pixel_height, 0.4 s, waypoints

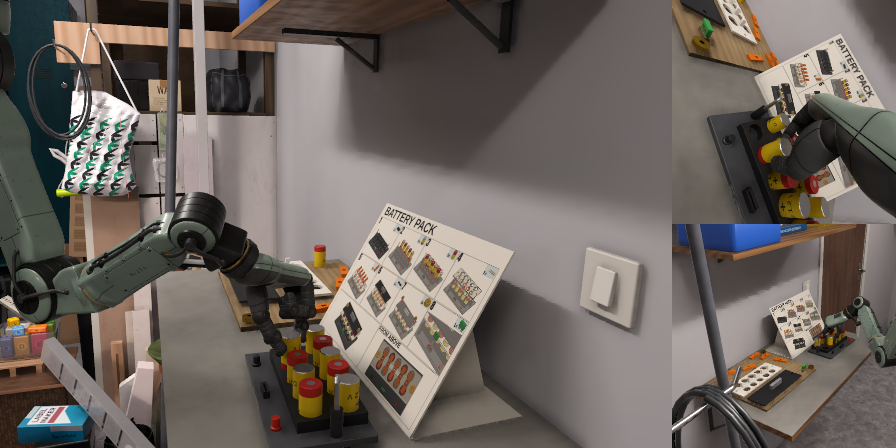R -69 371 838, 26 96 -8, 64 -11 76, 15, tips 20 33 148, 20 79 150, 8 54 75, -14 51 68. Base. Camera 453, 0 20 98, 100 -2 0

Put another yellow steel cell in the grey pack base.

R289344070500500500485t501512497i502489497m500500501r500499501
